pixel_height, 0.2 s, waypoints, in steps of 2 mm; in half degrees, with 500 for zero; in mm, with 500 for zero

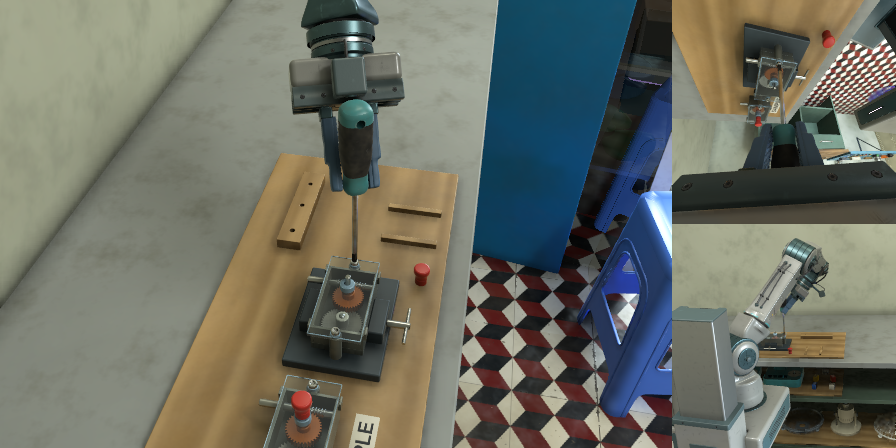R 14 443 564, 9 74 -66, 99 -1 13, 26. Camera 1438, -1 67 74, 100 1 0

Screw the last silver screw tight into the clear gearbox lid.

R354168504500498500474
